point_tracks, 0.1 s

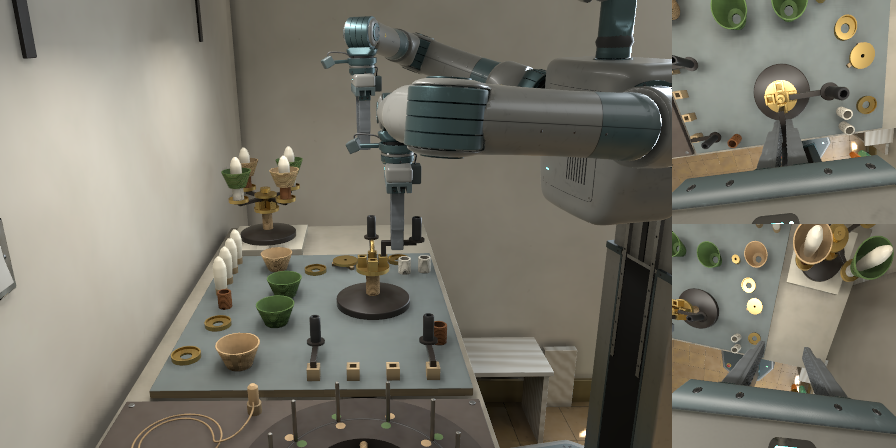R 69 -204 1468, 3 95 31, -5 -31 95, 70. L 122 36 1184, 3 95 31, 4 -31 95, 9. Base. Camera 564, -3 -95 -31
0: (361.7, 91.6, 1.431)
1: (364.5, 144.2, 1.425)
2: (360.9, 137.8, 1.511)
10: (396.3, 182.9, 1.147)
11: (395.6, 238.7, 1.198)
12: (396.5, 243.6, 1.170)
base: (0.000, 0.000, 0.000)

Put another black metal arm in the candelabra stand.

10: (396.1, 185.0, 1.148)
11: (395.6, 241.4, 1.195)
12: (396.1, 244.9, 1.176)
